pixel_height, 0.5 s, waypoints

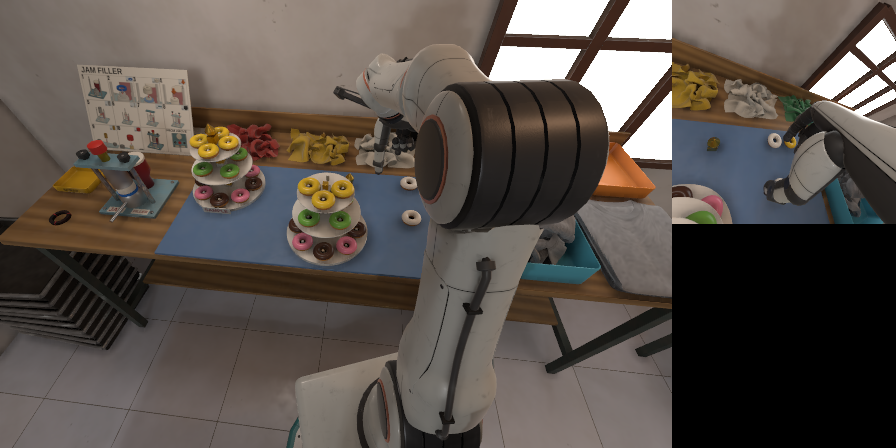R 150 523 685, -1 100 -2, 60 2 80, 56, tips 21 13 176, 21 119 178, 9 62 105, -14 57 94, -31 55 84. Base. Camera 726, 0 76 65, 100 0 0

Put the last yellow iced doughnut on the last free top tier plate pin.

R428167110500530499501t500500500i500500500m500500500r500500500l500500500 B500500500
